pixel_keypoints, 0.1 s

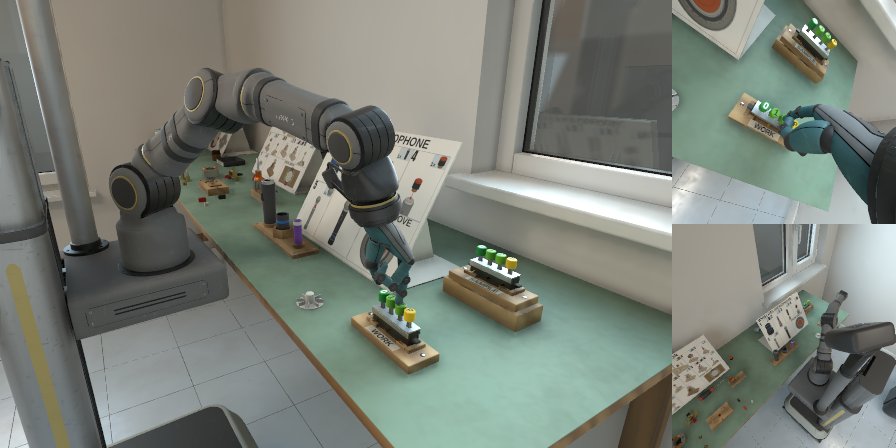R 48 97 581, -38 90 20, 89 29 36, 0, tips 27 65 79, 24 91 102, 4 34 53. Base. Camera 379, -1 -94 -33

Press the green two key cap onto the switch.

R571481498527596496539602497t500500500i501502500m500500500
